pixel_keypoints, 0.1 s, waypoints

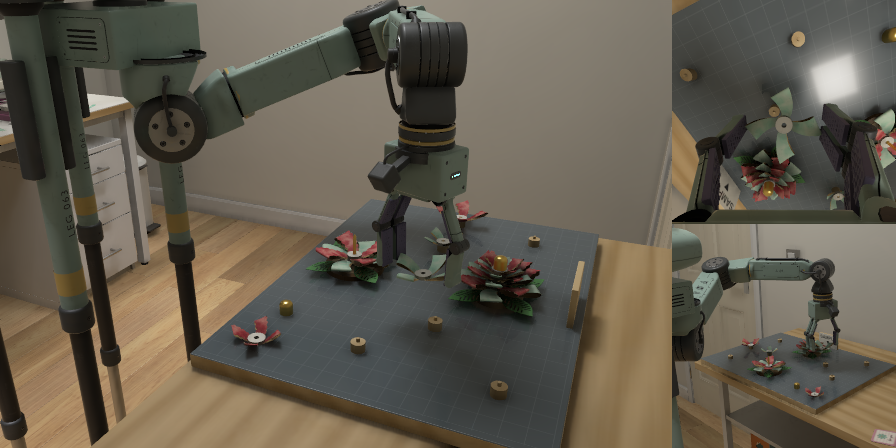R 103 47 761, 1 92 38, -70 -27 67, 82. Base. Camera 449, 0 -92 -39

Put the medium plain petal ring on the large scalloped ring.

R565398558593548565532516548 B500500500
